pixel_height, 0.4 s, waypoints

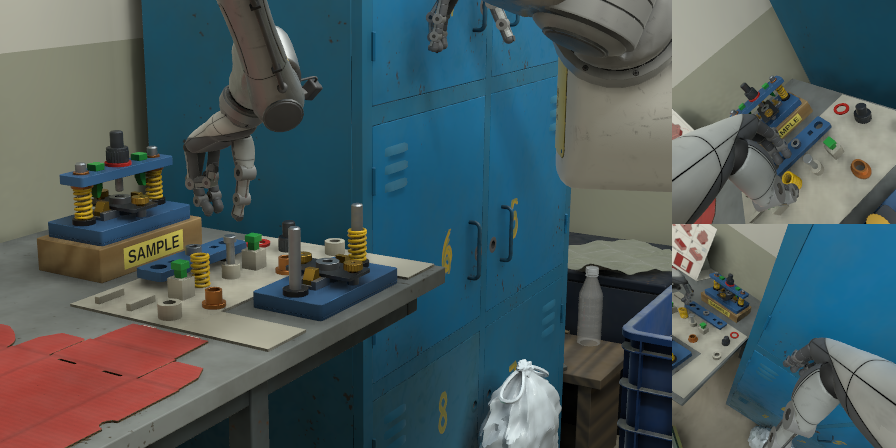R 209 153 1771, 7 99 -14, -84 14 52, 104, tips 9 -10 133, 25 112 135, 7 113 135, -11 113 131. L -155 353 1494, 1 100 0, 73 -1 -68, 37, tips 14 -24 134, 26 -77 135, 7 -77 135, -11 -43 71. Camera 466, 0 25 97, 100 1 0

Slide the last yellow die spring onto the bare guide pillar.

R469038312500500500500 L199236071500500501501t500500500i500501500m500500500r500500500
